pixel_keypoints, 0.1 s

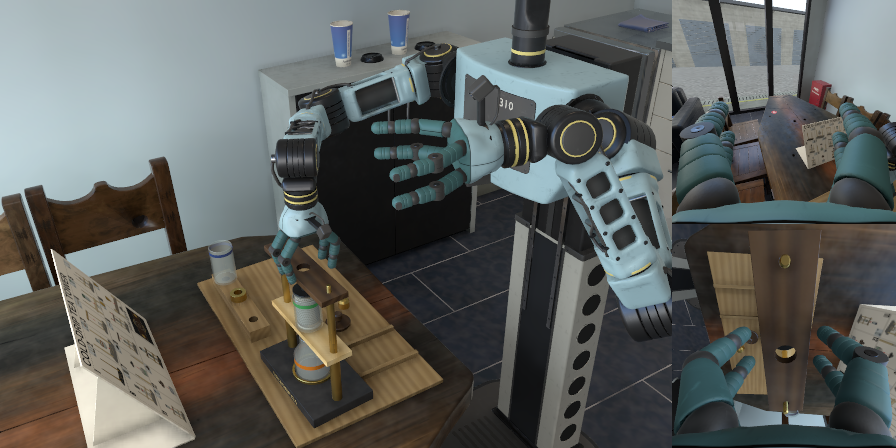R -54 77 1211, 5 86 51, -85 30 -42, 68, tips 18 -42 131, 19 42 131, -19 42 131, -19 -42 131. L 69 -76 796, -99 16 -3, -11 -53 84, 112, tips 19 66 131, 19 -66 131, -19 -66 131, -19 66 131. Base. Camera 992, -6 -86 -51

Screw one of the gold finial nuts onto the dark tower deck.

R469447502495519503452542501t500499500i500500500m500501500r500500500 L649384500545374500565445500i500500500m500500500 B500500500
